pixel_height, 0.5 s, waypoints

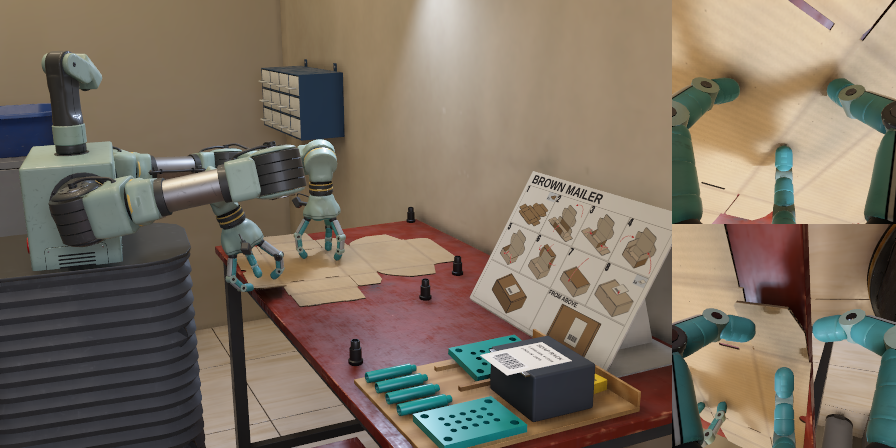R -181 574 1644, 35 93 10, -91 30 29, 51, tips 0 -33 134, 29 17 135, -29 17 135. L -49 587 1896, 0 100 -1, 25 1 97, 81, tips 0 48 147, 42 -24 146, -42 -24 147. Base. Camera 604, -1 26 96, 100 3 0

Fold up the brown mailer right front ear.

R268285015498496498499t500501499i500500499m500500500 L322256001501499500506t500502501i497498501m491497501 B500500500
